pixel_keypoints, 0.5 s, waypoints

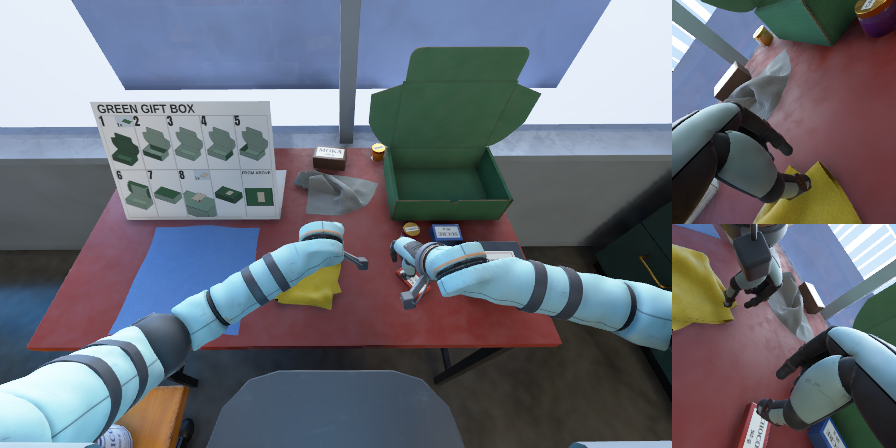R 132 89 623, 0 54 84, -38 -78 50, 15, tips 13 20 104, 12 59 105, 5 36 62. L 0 61 720, 0 58 82, -13 81 -57, 14, tips 13 -21 105, 13 -58 105, 5 -36 62. Base. Head 0 52. Camera 1465, 0 -58 -81

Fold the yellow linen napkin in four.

R574510513566571500560545510i500500500m500500499 L501506538500553535501540529t500500499i500500500m500500500 B500500500
